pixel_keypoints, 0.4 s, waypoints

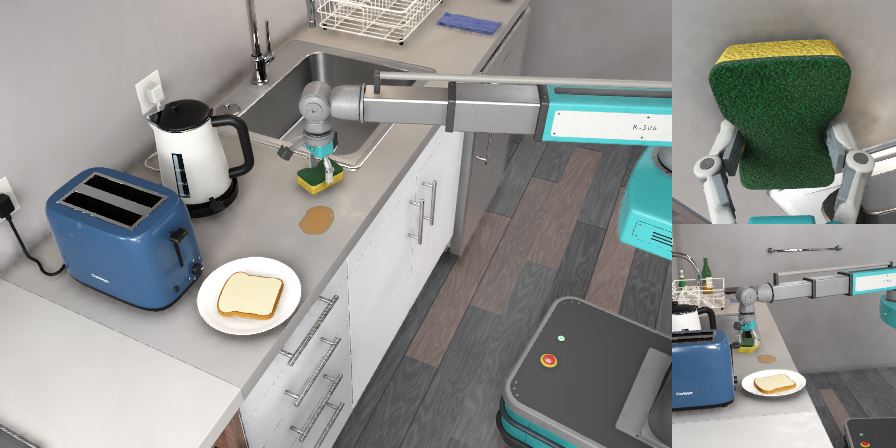R -35 -118 1527, 3 74 67, -62 -51 60, 50. Camera 1872, -4 -74 -67

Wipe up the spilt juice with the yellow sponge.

R479371485491447485471423488
